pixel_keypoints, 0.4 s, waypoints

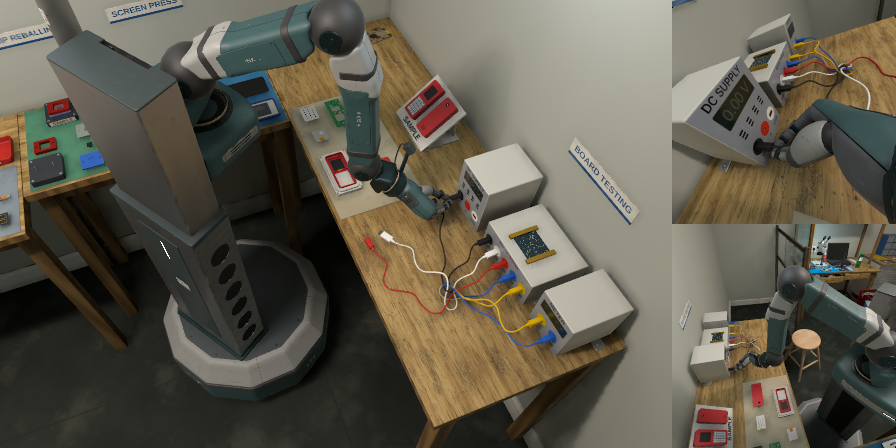R 266 -57 1323, 74 -10 66, 34 90 -25, 0, tips 15 39 124, 18 54 126, 6 44 63. Base. Camera 1908, -2 -56 -83

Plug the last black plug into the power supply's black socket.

R576468500607455501611470500t501492500i498509499m500499511 B500500500
